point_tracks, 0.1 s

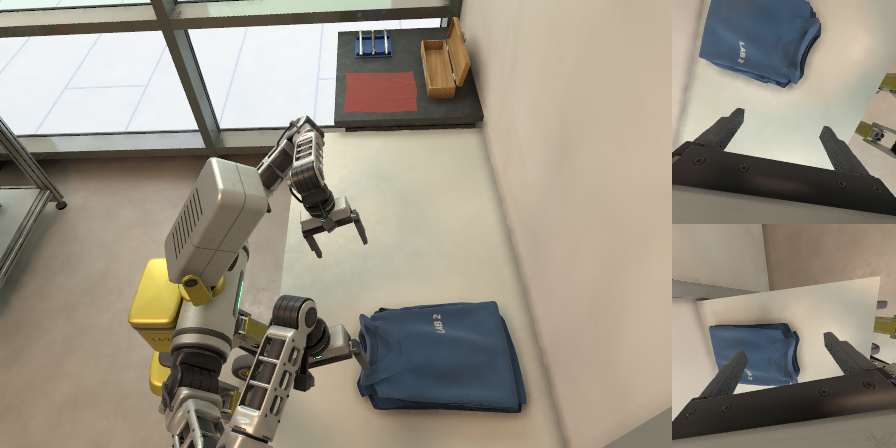R 3 295 902, 35 68 64, -94 29 19, 106. L 12 52 1094, 35 72 60, -94 30 19, 106. Base. Camera 1959, -6 -62 -78
0: (313.7, 340.6, 0.825)
1: (366.9, 364.5, 0.890)
2: (307.1, 379.2, 0.914)
10: (321.5, 207.6, 1.021)
11: (315.8, 251.9, 1.106)
12: (364.8, 236.9, 1.082)
base: (0.000, 0.000, 0.000)

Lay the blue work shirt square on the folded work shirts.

0: (301.5, 342.9, 0.812)
1: (357.7, 363.4, 0.879)
2: (296.8, 382.0, 0.902)
10: (312.0, 201.0, 1.021)
11: (307.4, 246.2, 1.106)
12: (356.9, 228.4, 1.084)
